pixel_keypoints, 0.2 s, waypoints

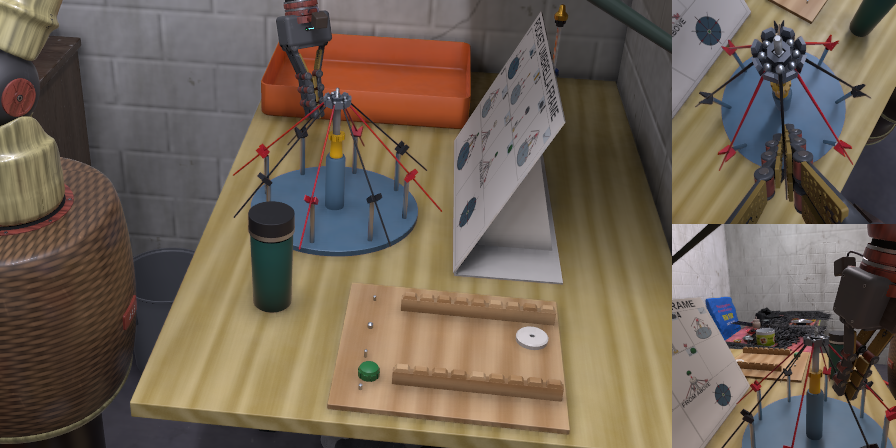R -40 -220 1883, 13 96 23, -88 22 -41, 1. Camera 1831, 2 -85 -52

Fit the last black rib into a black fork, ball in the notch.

R469236501481329501474332502
